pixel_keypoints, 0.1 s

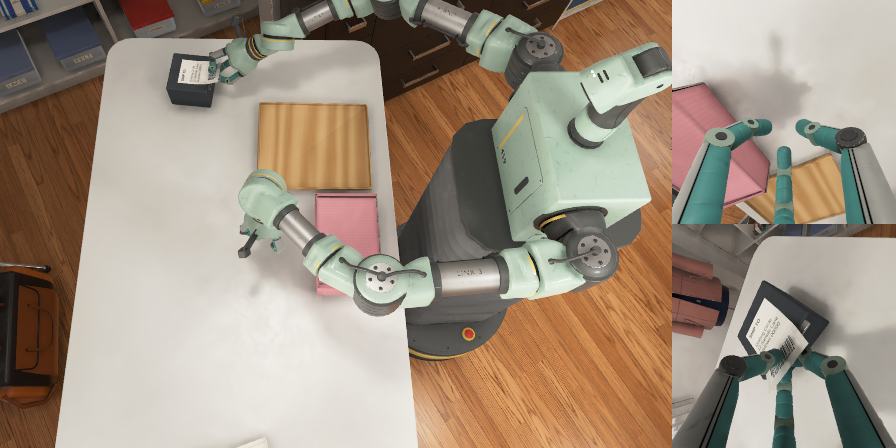R -324 -412 1369, -78 19 60, 62 31 72, 2, tips 0 -10 146, 8 5 144, -6 4 145. L -157 27 1179, -8 36 93, -100 1 -9, 32, tips 0 24 147, 21 -12 146, -21 -12 146. Base. Camera 2100, 8 -36 -93

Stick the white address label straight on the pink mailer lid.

R410245497378269500382273495t500506497i496497498m506496496 L430488500420516499445516500t500500500i500500500m500500500 B500500500
